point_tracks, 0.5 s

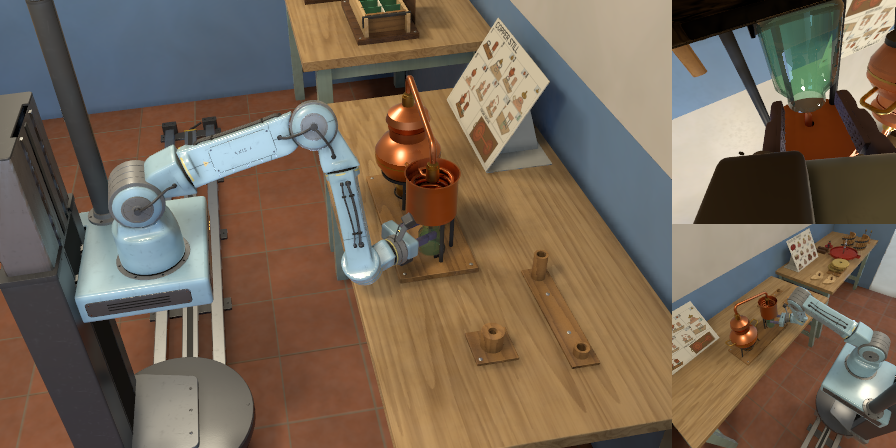R 219 25 1725, 83 -34 44, -55 -50 67, 51. Base. Camera 1176, -6 -78 -62
0: (387.7, 251.9, 1.672)
1: (438.7, 241.5, 1.701)
2: (419.4, 226.2, 1.749)
base: (0.000, 0.000, 0.000)

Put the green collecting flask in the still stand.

0: (361.8, 258.7, 1.619)
1: (417.3, 249.8, 1.643)
2: (393.1, 229.9, 1.702)
